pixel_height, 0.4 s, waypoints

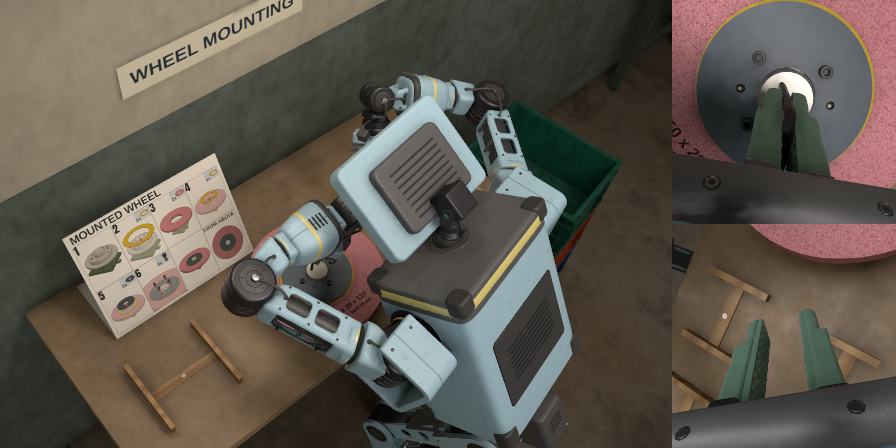R 197 1530 1253, 4 84 -54, -97 16 17, 24. L 53 1563 1022, -31 95 2, 8 0 100, 6. Base. Camera 1733, 5 81 58, 100 -6 0

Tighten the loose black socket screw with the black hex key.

R373177203500500500500 L317257171500465502494 B500500500
